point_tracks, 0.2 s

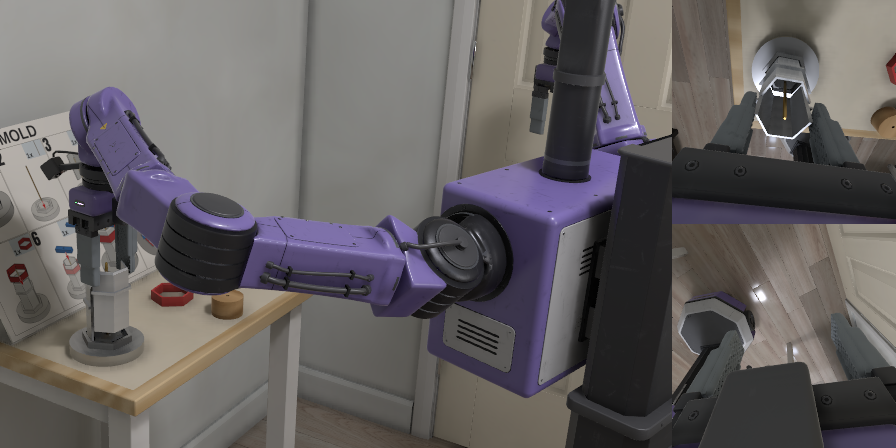R 437 -203 1918, -6 94 34, 70 -20 69, 94. L -316 62 1308, -7 94 34, 55 -25 80, 56. Base. Camera 648, 6 -94 -34
0: (558.6, 64.0, 1.877)
1: (534.8, 126.7, 1.879)
2: (565.3, 119.3, 1.957)
10: (105.7, 185.5, 1.268)
11: (126.8, 260.4, 1.339)
12: (86.4, 276.1, 1.278)
base: (0.000, 0.000, 0.000)

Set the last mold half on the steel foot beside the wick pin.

0: (558.7, 64.1, 1.878)
1: (534.9, 126.8, 1.879)
2: (565.3, 119.4, 1.957)
10: (103.5, 191.3, 1.273)
11: (123.6, 266.1, 1.342)
12: (85.6, 280.9, 1.285)
